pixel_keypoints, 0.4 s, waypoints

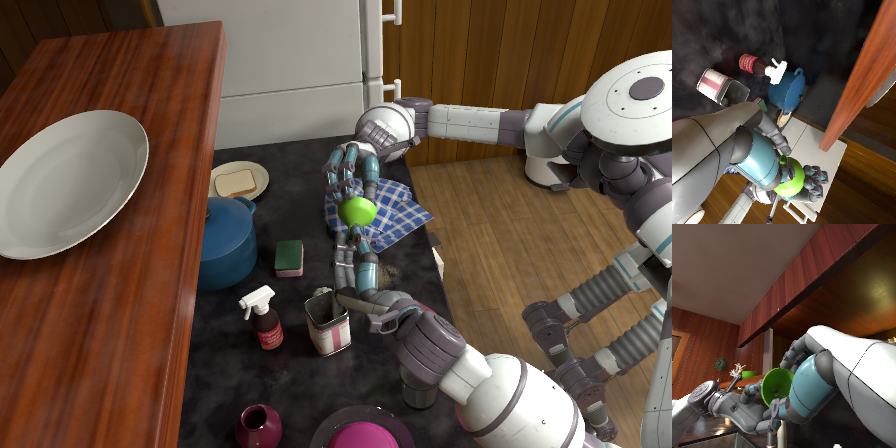R 38 -42 1015, 0 87 -50, -55 -42 -72, 55, tips 21 21 153, 30 97 155, 6 96 154. L 26 27 976, -16 -91 38, 54 -40 -74, 16, tips 22 -38 153, 30 -73 154, 6 -75 155. Camera 1008, -7 -72 -69

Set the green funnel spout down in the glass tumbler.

R518388500527475495511454505t500509499i500495500m500497500 L525618500524510487503532512t499516500i500481500m500482500
